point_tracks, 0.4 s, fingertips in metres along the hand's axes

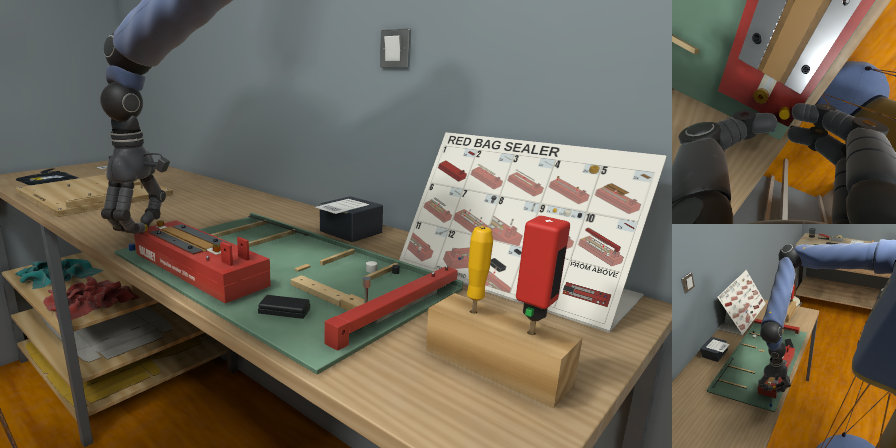R -418 7 1074, 1 94 34, -31 33 -89, 14, tips 0 -20 158, 15 18 161, -15 16 159. Camera 406, 0 -95 -30
0: (131.6, 171.8, 1.033)
1: (145.0, 223.8, 1.090)
2: (134.3, 229.1, 1.059)
3 thumb: (0.000, -0.020, 0.158)
4 index: (0.015, 0.018, 0.161)
5 middle: (-0.015, 0.016, 0.159)

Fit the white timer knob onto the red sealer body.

0: (131.7, 170.3, 1.032)
1: (145.4, 222.2, 1.090)
2: (134.1, 227.9, 1.057)
5 middle: (-0.015, 0.018, 0.160)
